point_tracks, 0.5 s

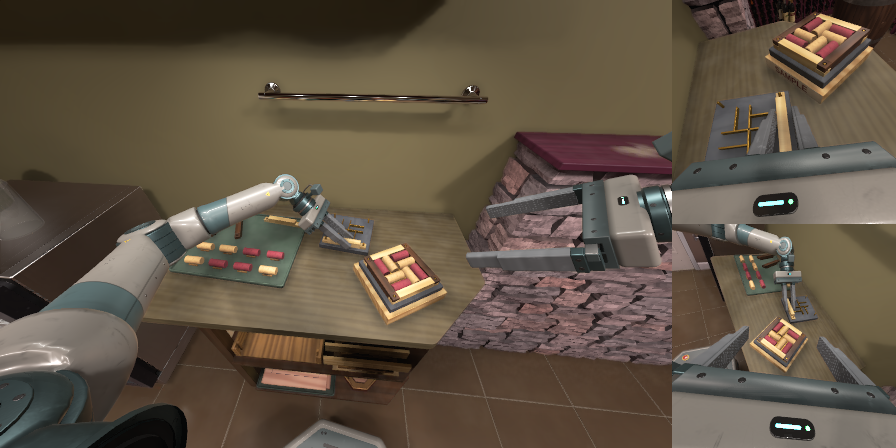R 263 16 390, -58 16 80, 60 -58 55, 128. L 38 55 733, 73 62 30, -24 64 -73, 28. Base. Camera 1367, 0 -75 -66
0: (588.2, 220.7, 0.294)
1: (475.2, 260.9, 0.350)
2: (495.0, 208.8, 0.431)
10: (319.1, 216.9, 0.697)
11: (345.0, 245.1, 0.716)
12: (348.0, 234.9, 0.751)
base: (0.000, 0.000, 0.000)

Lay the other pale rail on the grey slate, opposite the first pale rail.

0: (588.0, 220.8, 0.294)
1: (475.0, 260.9, 0.350)
2: (494.9, 208.8, 0.431)
10: (309.5, 202.0, 0.680)
11: (336.2, 231.3, 0.698)
12: (339.8, 221.5, 0.733)
